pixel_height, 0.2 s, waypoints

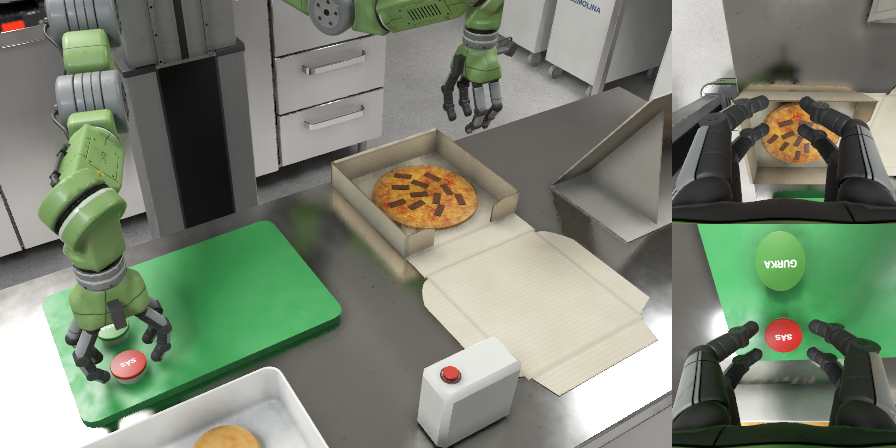R -289 728 609, 0 100 0, 87 0 50, 55, tips 18 -35 146, 18 35 146, -18 36 146, -18 -36 146. L 250 659 1124, 0 100 0, 49 0 -87, 34, tips 18 25 147, 18 -25 147, -18 -26 147, -18 25 147. Base. Camera 780, 0 63 77, 100 0 0

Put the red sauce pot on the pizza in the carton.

R128362034500500500501t500500500i500500500m500499500r500499500 L468117121500500500501t500500500i500500500m500500500r500500500 B500500500
